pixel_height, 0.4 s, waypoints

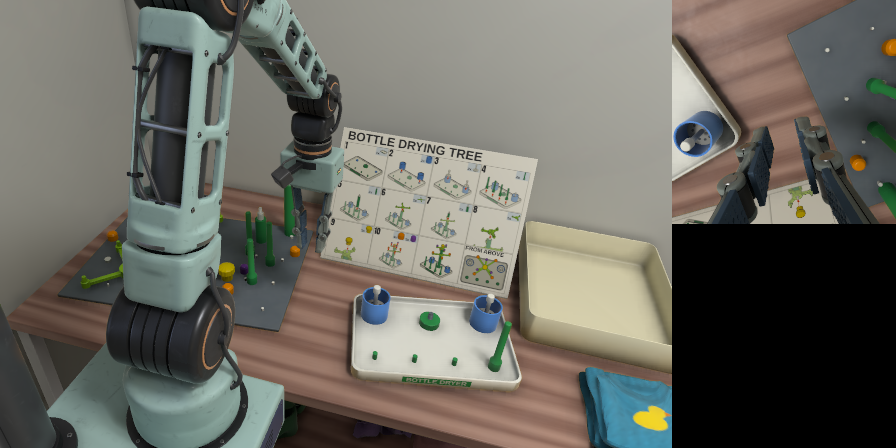R -16 575 781, 1 100 -1, -94 2 33, 25. Base. Camera 747, 3 57 82, 100 -5 0

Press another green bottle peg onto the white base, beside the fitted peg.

R248225154500466502500 B500500500
